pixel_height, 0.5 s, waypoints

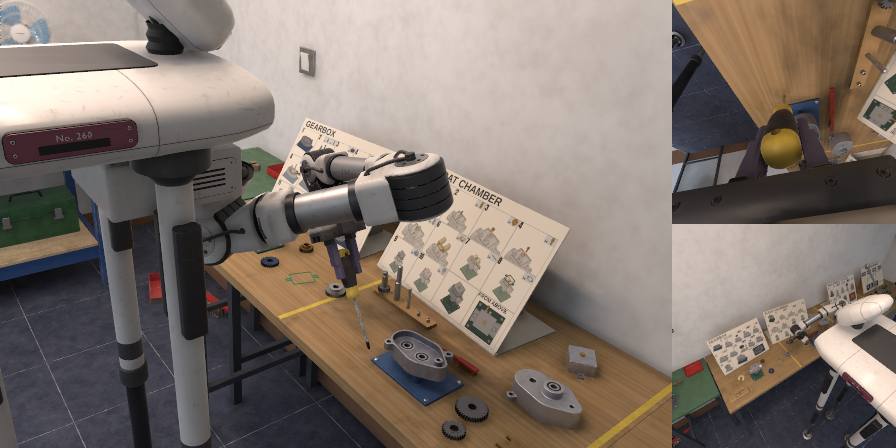R 59 607 1059, 30 87 -40, 80 -1 60, 32. Base. Camera 753, 2 43 90, 100 -6 0

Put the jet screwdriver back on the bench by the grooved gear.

R332280095493500495496 B500500500
